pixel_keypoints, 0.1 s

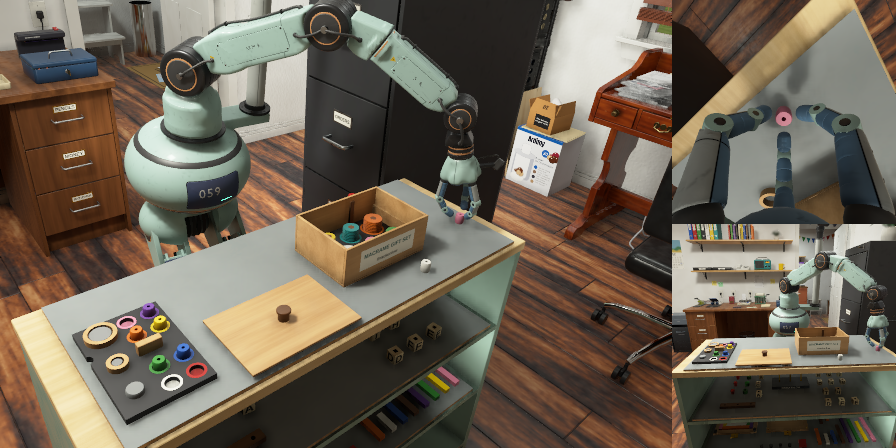R 308 -35 1371, 12 85 52, -48 50 -72, 33, tips 0 -24 147, 21 12 147, -21 12 147. Base. Camera 1506, 6 -85 -52

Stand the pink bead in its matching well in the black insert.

R622419504625477501619489507t500505500i496497500m505497500 B500500500
